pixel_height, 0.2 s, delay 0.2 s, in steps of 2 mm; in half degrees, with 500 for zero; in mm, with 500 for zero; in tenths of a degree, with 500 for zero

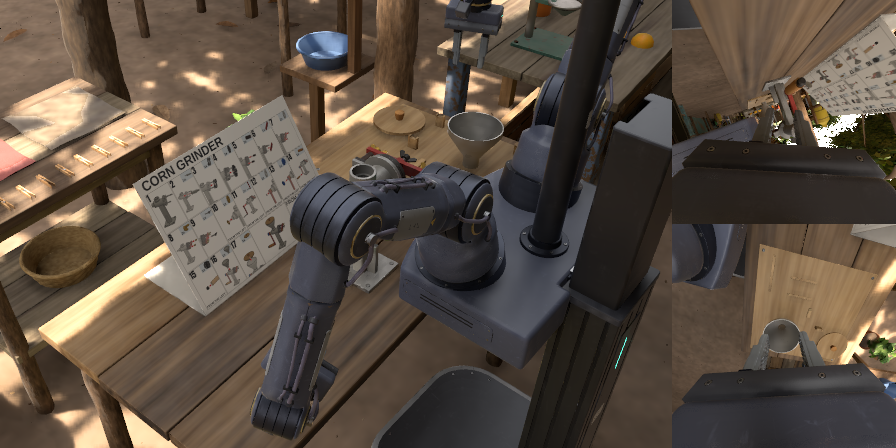R 281 708 1399, 0 100 0, -93 0 36, 42. L -48 929 803, 16 39 91, -84 -43 33, 28. Base. Camera 1856, 0 64 77, 100 1 0

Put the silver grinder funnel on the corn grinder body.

R468059574 L311340464 B500500527
